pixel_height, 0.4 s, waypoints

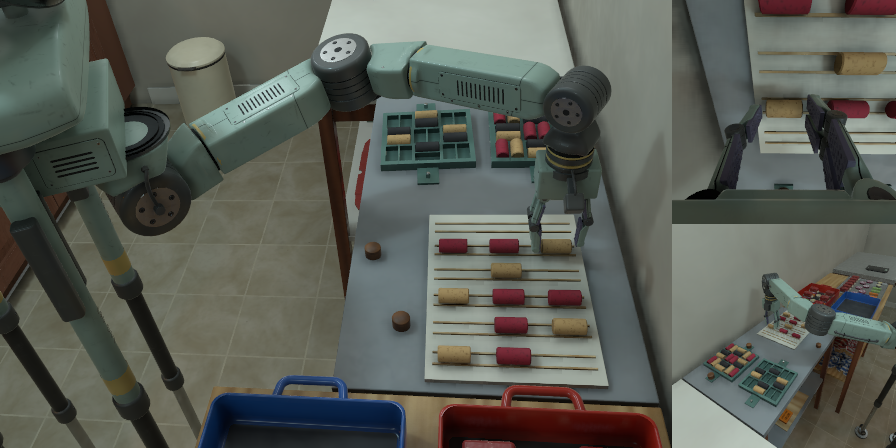R 265 751 775, 0 100 0, -99 0 12, 54. Base. Camera 795, -7 66 74, 99 11 0

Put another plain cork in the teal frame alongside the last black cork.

R557234043500500500487 B500500500
